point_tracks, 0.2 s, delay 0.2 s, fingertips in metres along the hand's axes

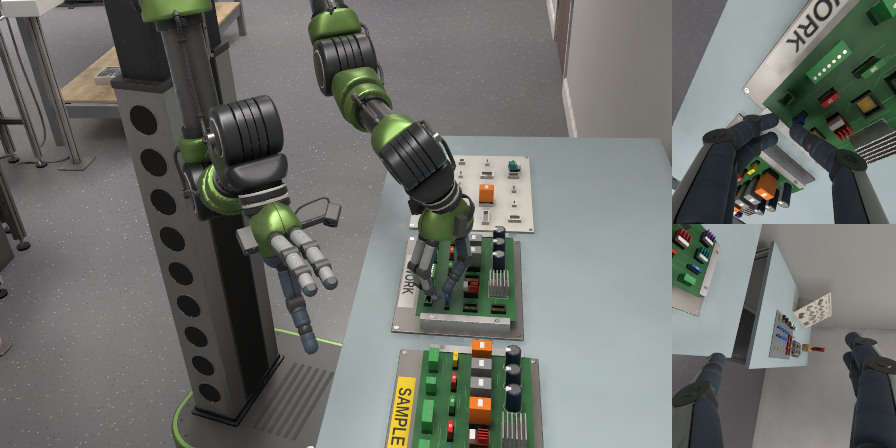R -26 101 823, 40 77 -49, 9 -57 -82, 126, tips 0 -75 146, 12 74 147, -12 74 147. L 165 100 1154, -3 93 38, 88 -15 44, 12, tips 0 15 145, 12 -14 146, -12 -13 146. Base. Camera 787, -8 -84 -54
0: (274.4, 229.3, 0.883)
1: (308.2, 340.3, 0.883)
2: (316.5, 279.4, 0.764)
3 thumb: (0.000, -0.075, 0.146)
4 index: (0.012, 0.074, 0.147)
5 middle: (-0.012, 0.074, 0.147)
10: (445.7, 215.3, 1.109)
11: (447.3, 284.0, 1.161)
12: (431.0, 287.8, 1.147)
13 thumb: (0.000, 0.015, 0.145)
14 index: (0.012, -0.014, 0.146)
15 middle: (-0.012, -0.013, 0.146)
base: (0.000, 0.000, 0.000)

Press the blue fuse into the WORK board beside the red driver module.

0: (274.3, 229.1, 0.883)
1: (308.1, 340.1, 0.883)
2: (316.4, 279.2, 0.764)
10: (449.0, 219.3, 1.119)
11: (450.5, 287.3, 1.171)
12: (434.2, 291.1, 1.157)
15 middle: (-0.012, -0.014, 0.146)
